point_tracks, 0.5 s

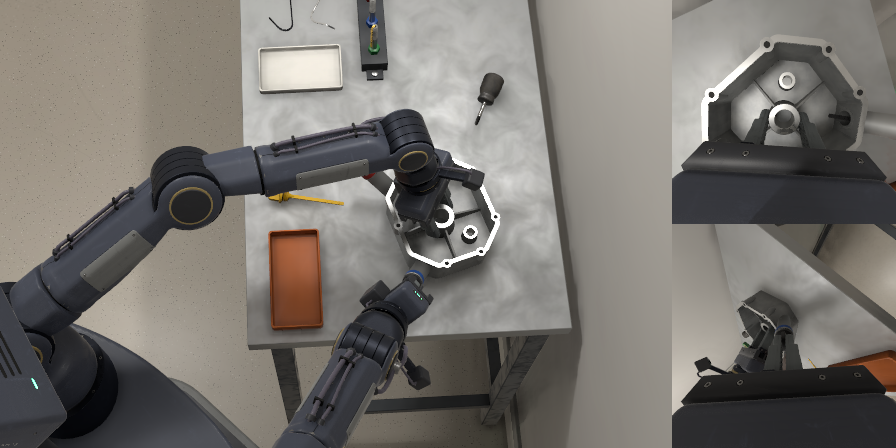R 106 93 1643, 31 -34 89, -69 57 45, 4. L 162 -11 1760, 29 48 83, -42 84 -34, 41. Camera 2459, -1 -37 -93
0: (385.2, 320.3, 1.536)
1: (413.1, 281.9, 1.637)
2: (401.1, 291.0, 1.648)
10: (421.0, 177.1, 1.660)
11: (430.2, 232.6, 1.749)
12: (445.6, 199.8, 1.770)

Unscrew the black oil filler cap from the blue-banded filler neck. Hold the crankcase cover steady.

0: (384.4, 320.5, 1.535)
1: (405.1, 280.4, 1.639)
2: (408.8, 293.1, 1.644)
10: (421.0, 176.7, 1.660)
11: (432.0, 228.4, 1.752)
12: (443.7, 203.7, 1.768)
